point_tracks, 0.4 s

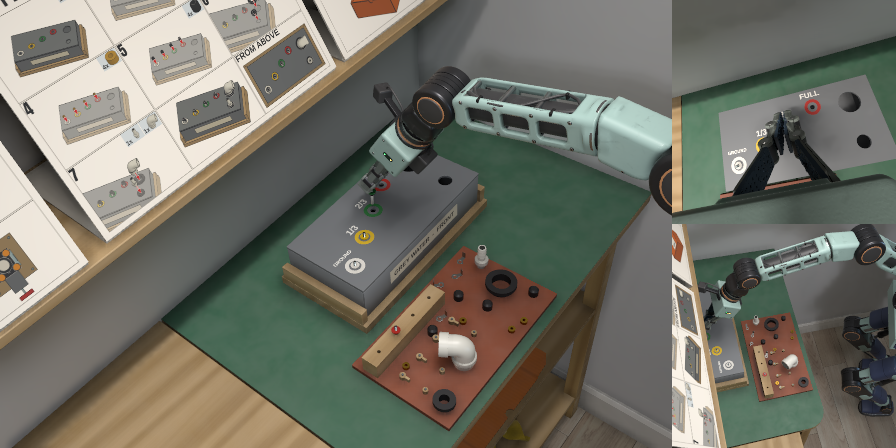R 60 -74 1333, -32 37 87, 64 -60 49, 3. Base. Camera 1871, -10 -69 -71
0: (397.4, 148.2, 1.229)
1: (365.8, 183.7, 1.328)
2: (373.9, 176.2, 1.339)
base: (0.000, 0.000, 0.000)

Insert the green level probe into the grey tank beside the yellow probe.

0: (397.7, 151.0, 1.232)
1: (366.5, 185.7, 1.332)
2: (373.6, 179.0, 1.341)
